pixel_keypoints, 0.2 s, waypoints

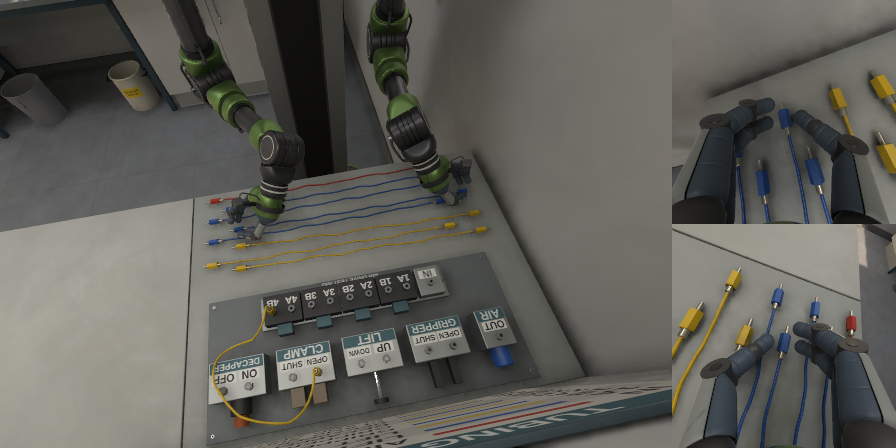R -240 5 785, -70 45 56, -44 -88 17, 21, tips 0 -20 146, 12 18 146, -12 19 147. L 322 -93 806, 76 19 61, -10 98 -18, 21, tips 0 20 145, 12 -18 146, -12 -19 146. Base. Camera 707, -5 -48 -87

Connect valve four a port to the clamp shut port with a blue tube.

R432471521408518518401493520t500499500i500500500m500500500 L597429519622460517623438517t500500500i500500500m500500500 B500500500
